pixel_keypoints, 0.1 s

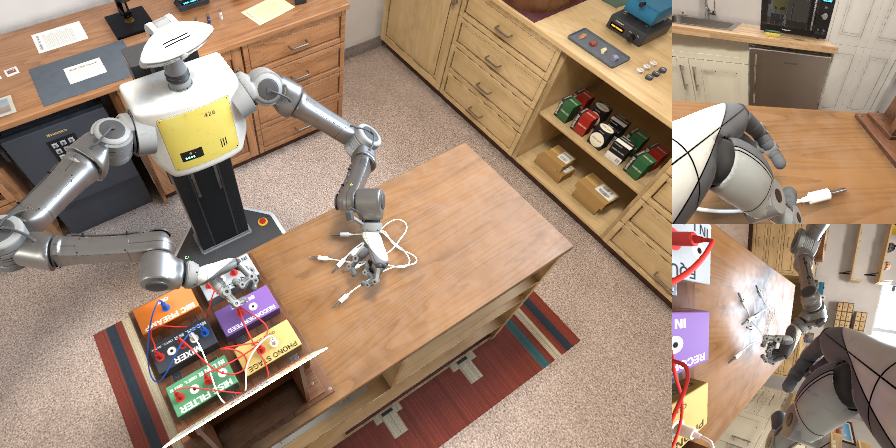R -216 179 1182, 69 69 22, 54 -70 47, 12, tips 16 31 122, 18 71 124, 7 46 80, -11 43 72. L 64 163 1376, -50 79 36, -68 -61 39, 12, tips 16 -31 122, 18 -71 124, 7 -47 80, -11 -43 71. Base. Camera 1288, 2 -55 -83

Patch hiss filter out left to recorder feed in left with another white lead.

R379557500411610502417599499t500500500i500499500m500500500r500500500 L536546505t500501500i500500500m500500500r500500500 B500500500
